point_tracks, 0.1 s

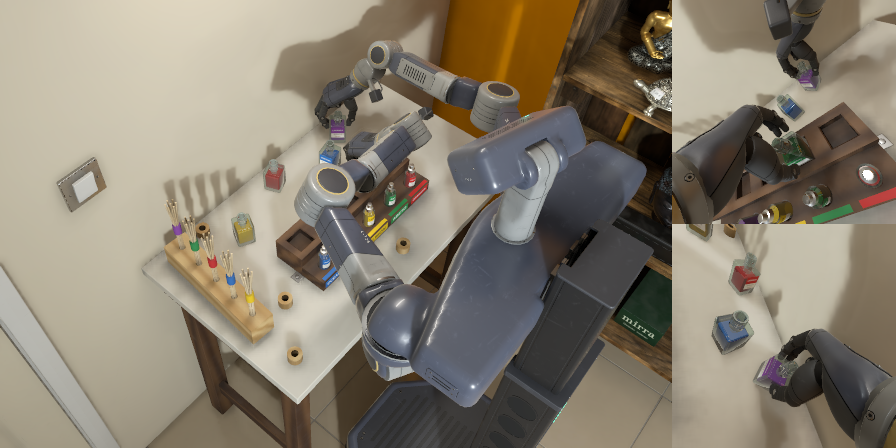R 3 -265 1848, -1 60 80, -100 2 -3, 39, tips 15 18 124, 24 73 125, 7 73 125, -10 40 63, -21 39 57. L 75 -137 1692, -2 59 80, 77 53 -37, 55, tips 15 -12 125, 24 -82 126, 6 -82 125, -10 -40 66, -22 -39 59. Base. Camera 1382, 1 -60 -80
0: (336.8, 86.2, 1.752)
1: (347.5, 120.6, 1.849)
2: (324.7, 121.1, 1.847)
3: (0.015, 0.018, 0.124)
4: (0.024, 0.073, 0.125)
5: (0.007, 0.073, 0.125)
6: (-0.010, 0.040, 0.063)
7: (-0.021, 0.039, 0.057)
10: (369.3, 130.4, 1.596)
11: (378.8, 173.5, 1.679)
12: (354.2, 157.9, 1.706)
13: (0.015, -0.012, 0.125)
14: (0.024, -0.082, 0.126)
15: (0.006, -0.082, 0.125)
16: (-0.010, -0.040, 0.066)
17: (-0.022, -0.039, 0.059)
base: (0.000, 0.000, 0.000)

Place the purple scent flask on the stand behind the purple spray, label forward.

0: (336.5, 79.0, 1.728)
1: (344.6, 114.3, 1.825)
2: (327.2, 114.8, 1.824)
3: (0.017, 0.034, 0.122)
4: (0.023, 0.064, 0.124)
5: (0.006, 0.066, 0.123)
6: (-0.010, 0.040, 0.061)
7: (-0.020, 0.040, 0.056)
10: (370.0, 123.5, 1.577)
11: (379.6, 167.7, 1.659)
12: (354.6, 151.6, 1.687)
13: (0.015, -0.011, 0.125)
15: (0.006, -0.081, 0.125)
